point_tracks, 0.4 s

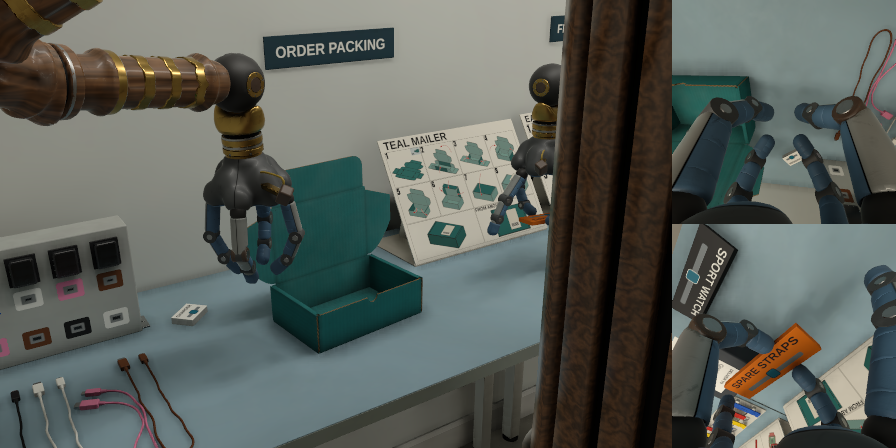R 433 -10 1364, 4 93 35, -40 -31 86, 38, tips 0 -29 164, 121 0 175, 0 28 162, -122 0 174. L -124 61 1012, 6 92 39, -16 40 -90, 43, tips 0 31 179, 31 0 179, 0 -31 179, -31 0 179. Base. Camera 590, -4 -94 -34
0: (543.6, 163.6, 1.321)
1: (548.8, 222.5, 1.339)
2: (530.4, 214.3, 1.388)
3: (0.000, -0.029, 0.164)
4: (0.121, 0.000, 0.175)
5: (0.000, 0.028, 0.162)
6: (-0.122, 0.000, 0.174)
10: (247.4, 190.4, 0.965)
11: (250.5, 271.2, 0.984)
12: (261.2, 253.0, 1.041)
13: (0.000, 0.031, 0.179)
14: (0.031, 0.000, 0.179)
15: (0.000, -0.031, 0.179)
16: (-0.031, 0.000, 0.179)
base: (0.000, 0.000, 0.000)

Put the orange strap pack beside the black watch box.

0: (576.5, 174.2, 1.229)
1: (579.8, 236.1, 1.252)
2: (563.0, 229.8, 1.287)
3: (0.000, -0.026, 0.162)
4: (0.116, 0.000, 0.177)
5: (0.000, 0.018, 0.156)
6: (-0.116, 0.000, 0.176)
10: (248.1, 190.1, 0.965)
11: (251.1, 270.8, 0.984)
12: (261.8, 252.7, 1.041)
13: (0.000, 0.032, 0.179)
15: (0.000, -0.032, 0.179)
